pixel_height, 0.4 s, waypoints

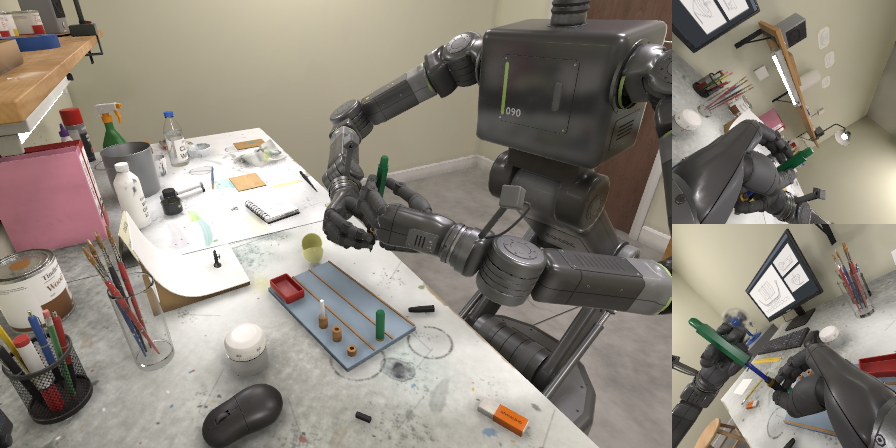R 44 370 622, 62 22 -75, -77 -3 -64, 6, tips 16 36 125, 23 58 125, 6 56 125, -10 43 56, -22 42 51. L 60 258 589, -28 -21 94, 95 7 30, 13, tips 15 -33 124, 24 -60 125, 7 -60 126, -10 -43 56, -22 -42 51. Base. Camera 511, -2 48 88, 100 4 0

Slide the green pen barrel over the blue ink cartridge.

R369236141500500500494t500517494i499494498m499490495r500500500l500500500 L380187249500500500487t501490497i499503499m499504498r500500500l500500500 B500500500
